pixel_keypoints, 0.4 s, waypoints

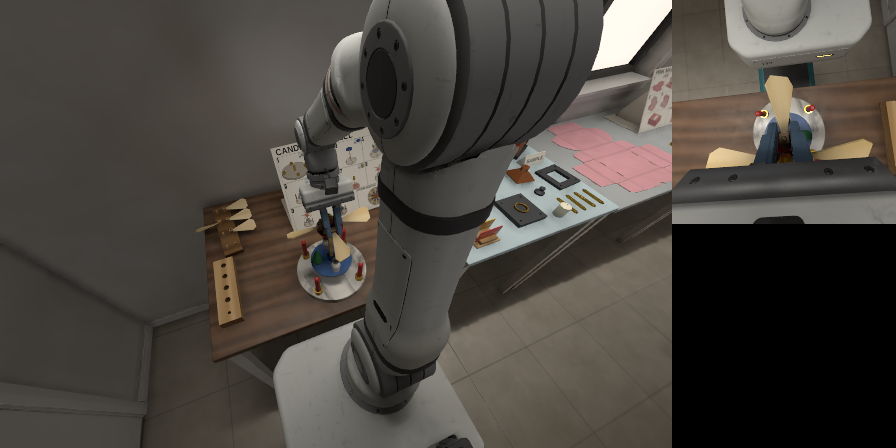R -6 15 602, 15 86 49, -94 27 -19, 15. Base. Camera 728, 0 -63 -78

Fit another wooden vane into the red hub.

R486429474500499476490504478 B500500500
